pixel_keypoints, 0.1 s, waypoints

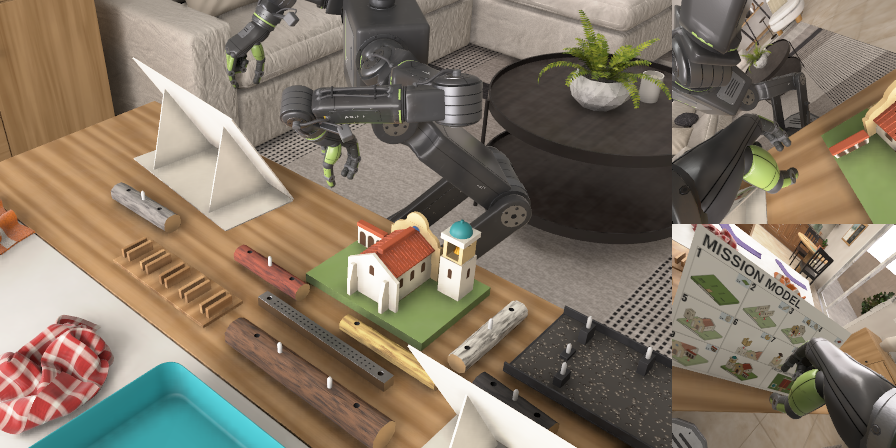R -215 -341 1905, -1 82 57, -90 25 -37, 22, tips 15 21 124, 15 73 125, 6 43 74, -10 40 66, -21 39 60. L 8 -98 1655, -1 82 58, -66 43 -62, 33, tips 15 -23 125, 24 -70 125, 7 -71 125, -10 -40 66, -22 -39 59. Base. Camera 1789, 0 -82 -57

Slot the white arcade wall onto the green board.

done
